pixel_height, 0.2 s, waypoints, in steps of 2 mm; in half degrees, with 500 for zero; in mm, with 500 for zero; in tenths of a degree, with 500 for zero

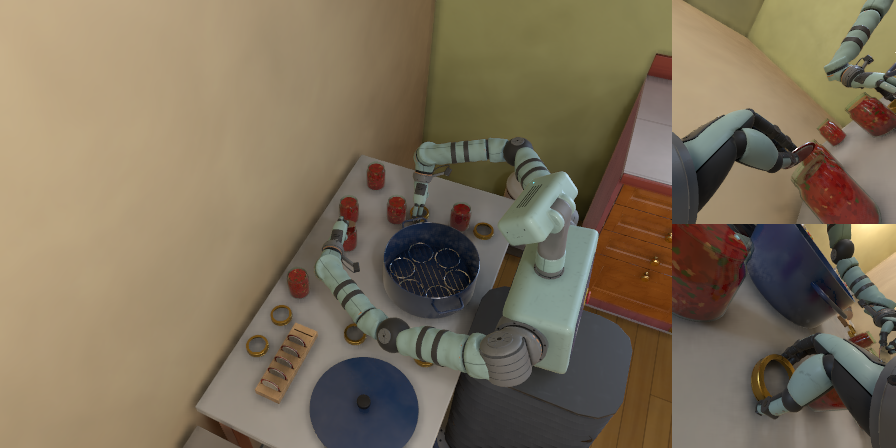R 225 1491 1318, 0 100 0, -34 0 -94, 61, tips 13 1 104, 18 75 106, 3 75 105. L -28 1388 1176, 16 65 74, -11 76 -64, 1, tips 13 -31 105, 18 -44 105, 3 -44 106. Base. Camera 2345, -3 76 65, 100 4 0

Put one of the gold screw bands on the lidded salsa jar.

R419211428500500500484t500506501i500499500m500499500 L344226478496500501503t500502500i500498500m500498500 B500500500
